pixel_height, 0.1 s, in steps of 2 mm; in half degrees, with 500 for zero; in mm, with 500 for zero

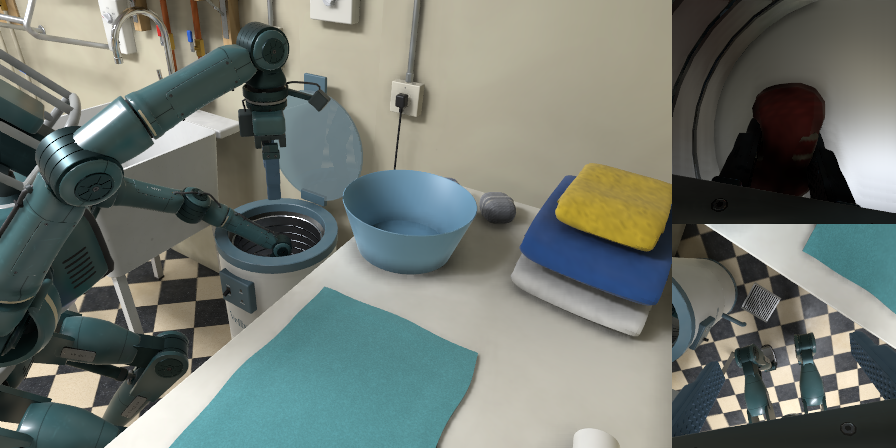R -104 354 703, 0 100 0, 18 0 -98, 110. L -202 1041 1148, -22 97 -13, 40 22 89, 36. Camera 1433, 1 54 84, 100 -2 0

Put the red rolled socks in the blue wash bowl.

L269299197500501500498
